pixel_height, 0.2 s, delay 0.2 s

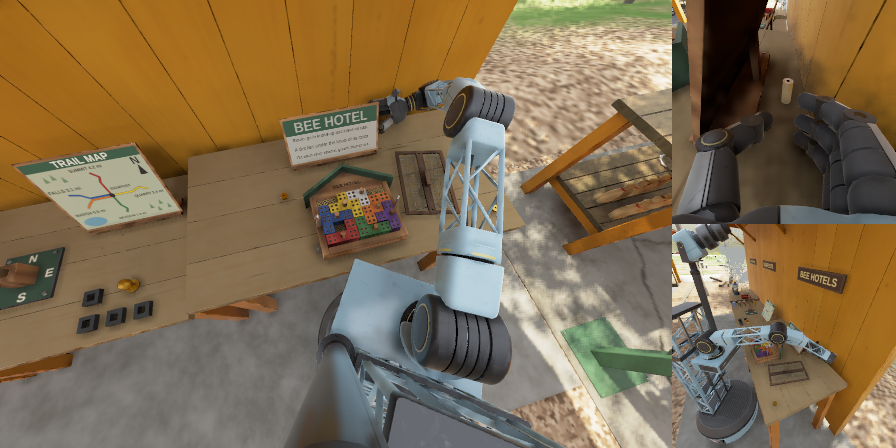R 133 708 805, -92 34 -21, -23 -3 97, 29, tips 0 -27 176, 30 25 178, 0 25 178, -30 26 178. Base. Camera 760, 0 91 41, 100 0 0

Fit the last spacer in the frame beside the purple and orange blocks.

R353124052500500500500t500500500i500500500m500500500r500500500 B500500500
